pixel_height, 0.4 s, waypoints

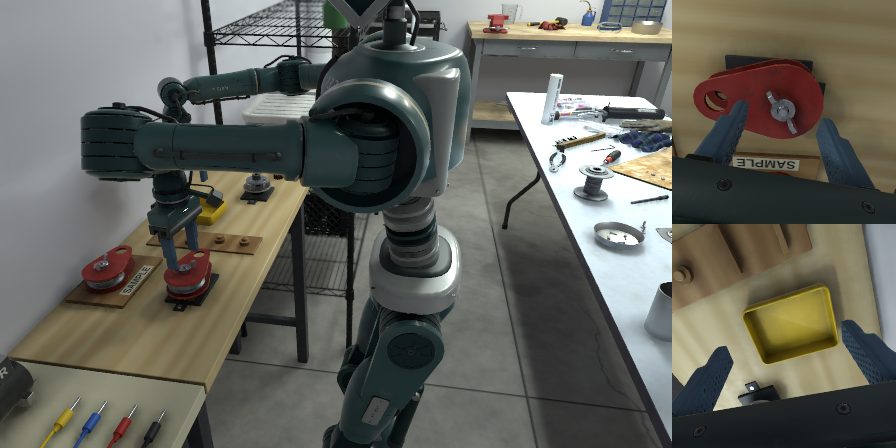R -388 526 1191, 0 100 0, -95 0 32, 100. L -314 564 869, 0 100 0, -32 0 -95, 63. Base. Camera 669, 0 49 87, 100 0 0

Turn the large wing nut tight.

R184173143500500500500 L177223175500500499547
